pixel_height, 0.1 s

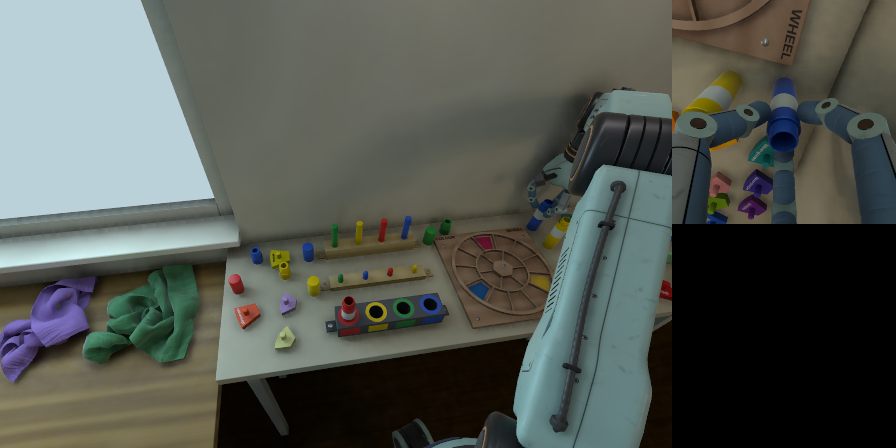R 527 582 588, 0 100 -1, 13 1 99, 25, tips 0 -21 147, 18 11 147, -17 10 147. Base. Camera 661, 0 74 67, 100 0 0

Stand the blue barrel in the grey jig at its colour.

R545206079500500500485t500501500i499499500m502499500 B500500500
